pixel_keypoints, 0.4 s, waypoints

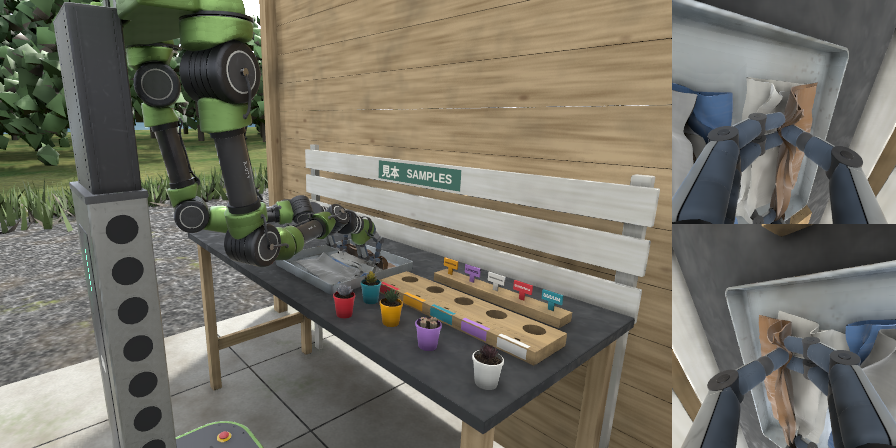R 134 109 1442, 42 75 51, -68 64 -36, 0, tips 0 -4 140, 12 8 144, -12 8 144. L 28 76 1575, 42 75 51, 68 -64 37, 0, tips 0 6 141, 12 -8 144, -12 -7 144. Base. Camera 1320, -1 -97 -25

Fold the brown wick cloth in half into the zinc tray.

R521514494537549495533555495t500518489i500481491m500484492 L489498495507530497501538494t500480488i500517492m500517491 B500500500
